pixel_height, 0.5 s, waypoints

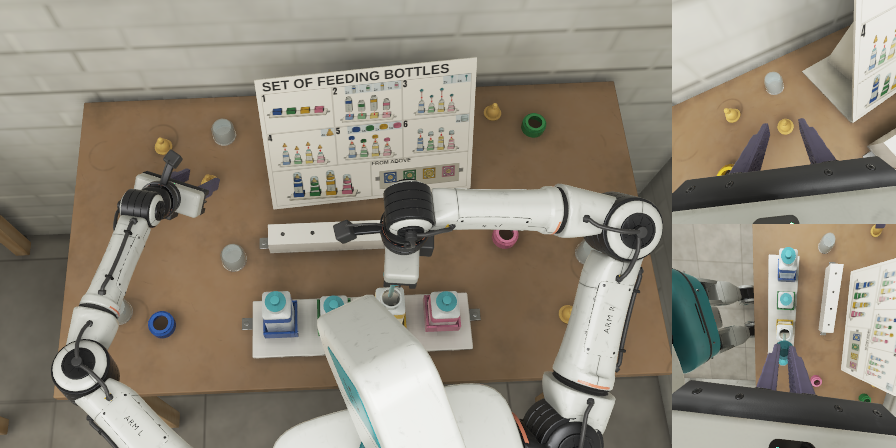R 80 1148 386, 0 100 0, 7 0 100, 15. L -300 1377 664, 20 79 59, 95 0 -33, 54. Base. Camera 1446, -1 93 38, 100 1 0

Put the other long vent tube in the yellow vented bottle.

R392288200500500500494 L206179026500500500500 B500500500
